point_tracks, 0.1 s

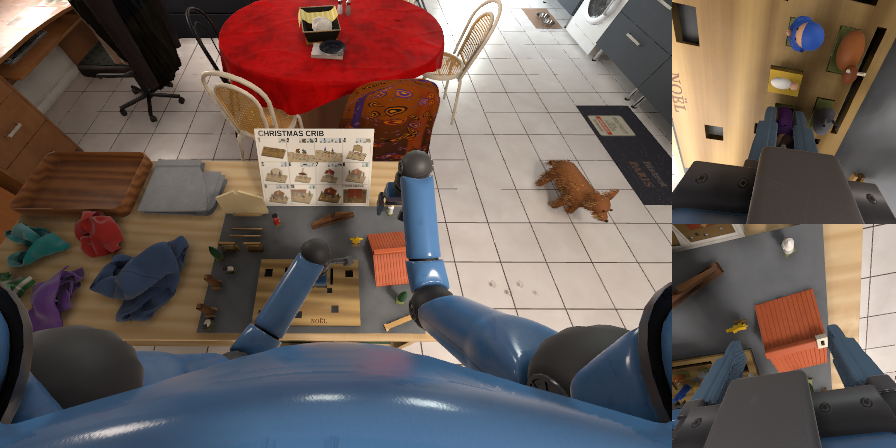R 186 -44 835, 0 41 91, 100 0 0, 94. L -51 186 881, 0 50 86, 0 -86 50, 19. Base. Head 0 60. Camera 910, 0 -50 -87
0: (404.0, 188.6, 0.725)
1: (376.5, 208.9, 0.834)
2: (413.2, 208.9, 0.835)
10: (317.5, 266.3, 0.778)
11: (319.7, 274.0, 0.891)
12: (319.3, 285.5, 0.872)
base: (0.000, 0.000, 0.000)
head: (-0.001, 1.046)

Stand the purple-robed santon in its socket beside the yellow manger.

0: (404.0, 188.5, 0.725)
1: (376.5, 208.8, 0.835)
2: (413.2, 208.8, 0.835)
10: (317.5, 266.9, 0.782)
11: (319.7, 277.2, 0.891)
12: (319.5, 283.1, 0.880)
